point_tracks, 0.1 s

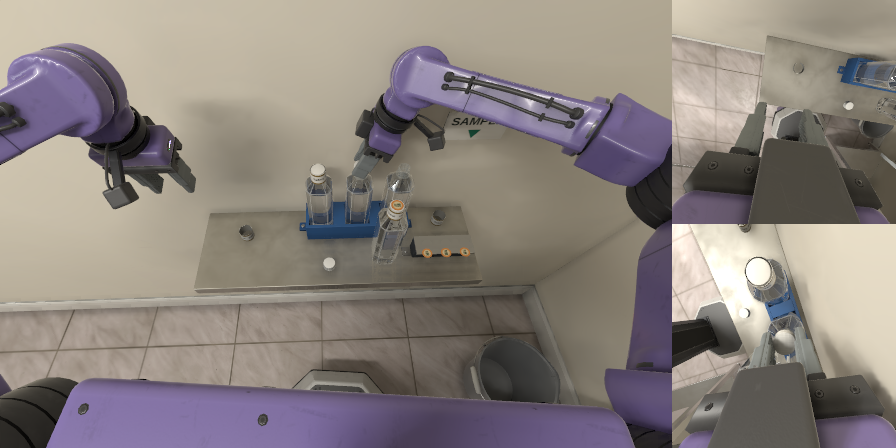R 51 -120 619, -33 45 83, 14 -85 52, 29. L -275 -69 516, 0 34 94, 100 -3 2, 44. Base. Head 3 59. Camera 705, 0 -52 -85
0: (388.7, 120.5, 0.520)
1: (359.2, 172.8, 0.607)
2: (361.5, 154.9, 0.632)
10: (126.4, 139.8, 0.403)
11: (191.1, 181.3, 0.516)
12: (152.6, 182.5, 0.515)
base: (0.000, 0.000, 0.000)
head: (0.051, 1.021)

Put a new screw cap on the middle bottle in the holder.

0: (387.8, 124.5, 0.525)
1: (359.2, 169.4, 0.620)
2: (360.8, 162.2, 0.630)
10: (126.2, 139.9, 0.402)
11: (191.0, 181.4, 0.516)
12: (152.4, 182.6, 0.515)
head: (0.049, 1.021)
